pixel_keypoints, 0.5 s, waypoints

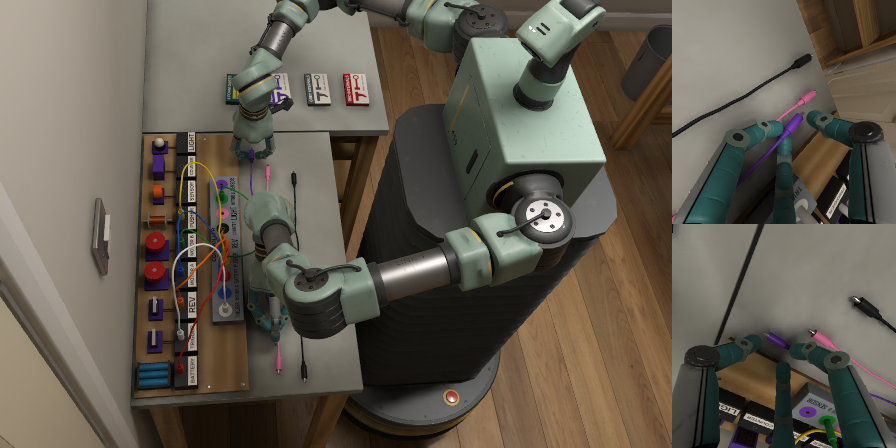R -192 -167 1557, -13 47 87, 11 88 -46, 30, tips 0 -37 146, 13 8 146, -15 7 147. L -125 203 1356, 0 93 36, 19 35 -92, 23, tips 0 38 146, 9 -5 147, -9 -5 146. Base. Camera 1297, 12 -52 -85

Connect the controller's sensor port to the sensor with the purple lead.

R417342500t500500501i500500500m500500500 L435559520439650501438643499t500500500i500500500m500500500 B500500500
